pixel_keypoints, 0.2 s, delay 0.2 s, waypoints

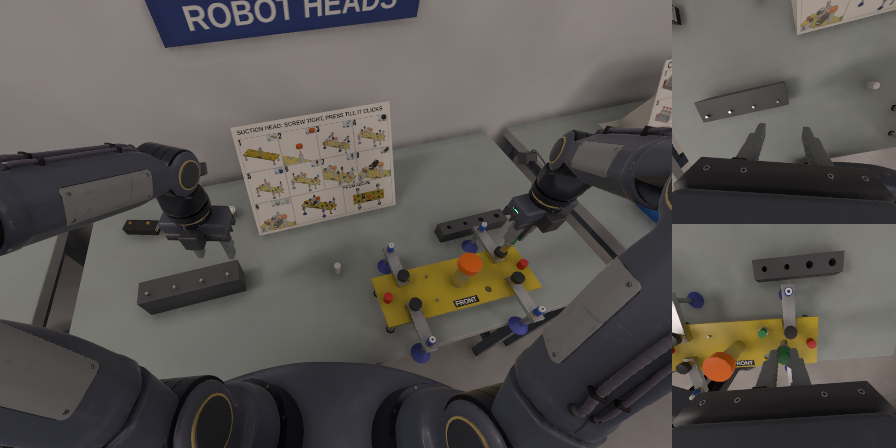R 384 25 658, 0 58 81, 96 -22 16, 17. L -241 55 616, 0 59 81, 100 2 -1, 51. Base. Head 1 54. Camera 1596, 0 -59 -81

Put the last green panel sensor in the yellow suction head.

R696523482662571486670567482 L358485499 B500501500
